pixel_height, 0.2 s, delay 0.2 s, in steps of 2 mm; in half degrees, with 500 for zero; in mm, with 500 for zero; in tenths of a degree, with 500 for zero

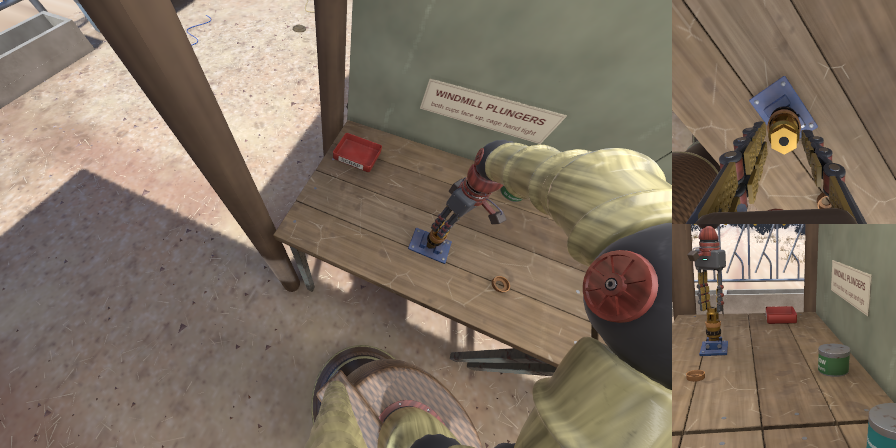R 326 678 354, -1 100 0, 84 1 54, 43. Base. Camera 1715, 0 88 47, 100 0 0

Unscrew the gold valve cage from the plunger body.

R445224519499612499500 B500500500
